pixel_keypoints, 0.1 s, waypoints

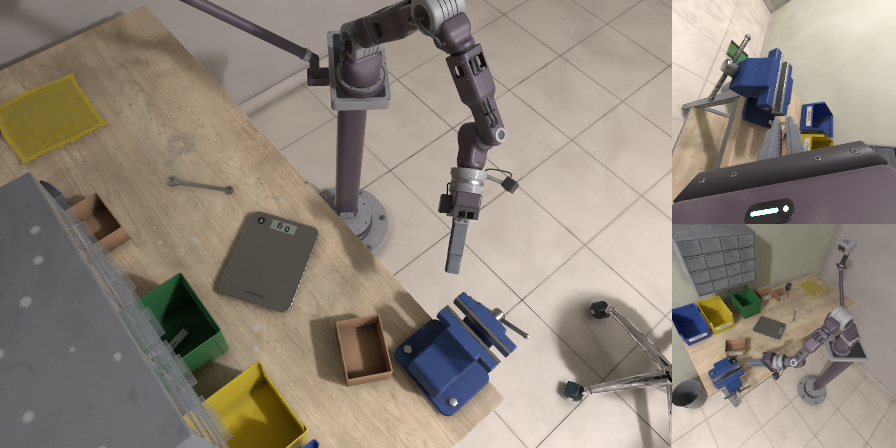R 226 83 1012, -16 99 3, -10 2 -99, 9. Camera 1092, 2 -48 -87

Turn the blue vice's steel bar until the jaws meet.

R657478519648567511652569521
